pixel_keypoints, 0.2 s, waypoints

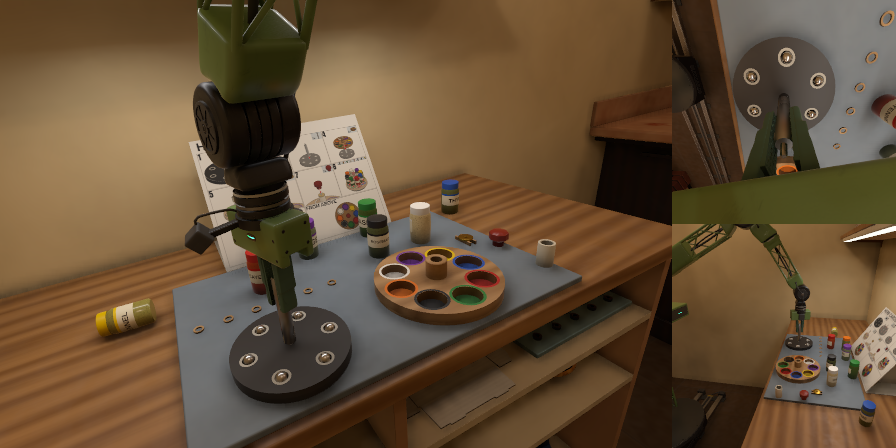R -70 111 478, 10 92 39, -69 -21 69, 17. Base. Camera 372, -11 -91 -39

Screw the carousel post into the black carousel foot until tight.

R430500500446628510447615495 B500501500
